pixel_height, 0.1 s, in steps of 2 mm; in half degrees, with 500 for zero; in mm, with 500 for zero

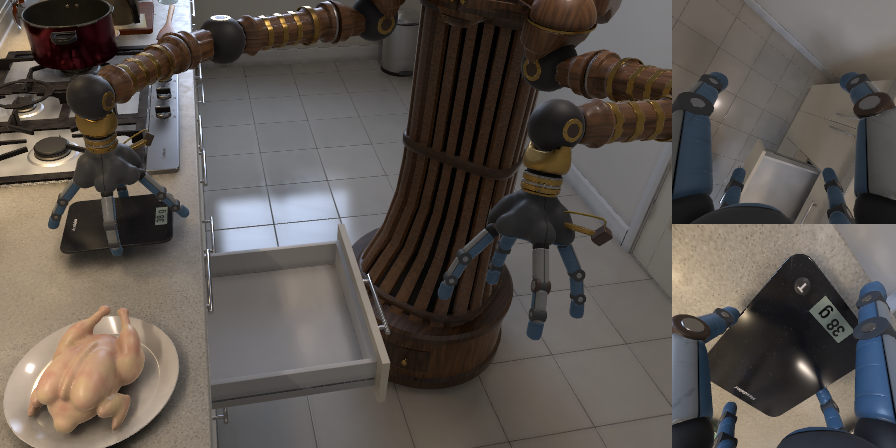R -424 819 1010, 0 100 0, 19 0 -98, 163, tips 0 -92 180, 131 0 170, 0 90 180, -129 0 170. L 309 713 701, -13 91 -40, 2 -40 -92, 195, tips 0 110 179, 110 0 179, 0 -110 179, -110 0 179. Camera 1760, 2 63 78, 100 -3 0

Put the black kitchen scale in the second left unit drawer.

R117211481500500500486t500537498i498500501m500447494r508500505 L511298523m500500500
